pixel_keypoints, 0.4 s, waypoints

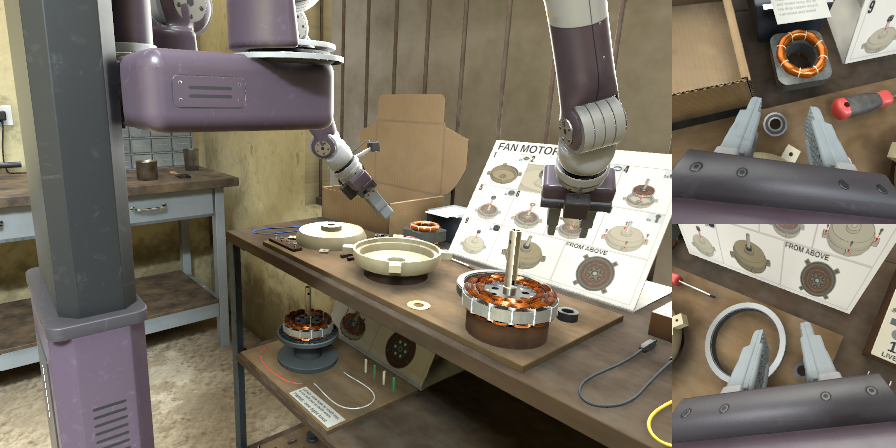R 380 3 814, 22 59 77, 94 9 -34, 36. L 116 -36 1241, 64 70 33, 23 24 -94, 49. Base. Camera 352, 1 -97 -24

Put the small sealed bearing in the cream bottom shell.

R740429500710499500748504500 L515457516550512515541502515 B500500500
